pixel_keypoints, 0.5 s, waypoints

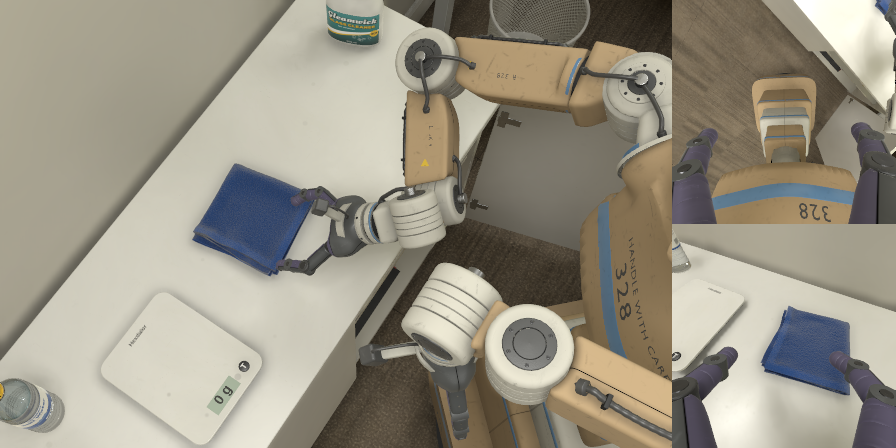R -68 13 1208, -76 8 65, 19 -92 34, 90, tips 0 -54 146, 0 53 146. L 122 160 885, 10 35 93, -20 -91 37, 126, tips 0 75 146, 0 -74 147. Camera 1996, -3 -37 -93

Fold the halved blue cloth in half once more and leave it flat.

R521495496454562494467458497t500500500i500500500 L610675500591618500622805500
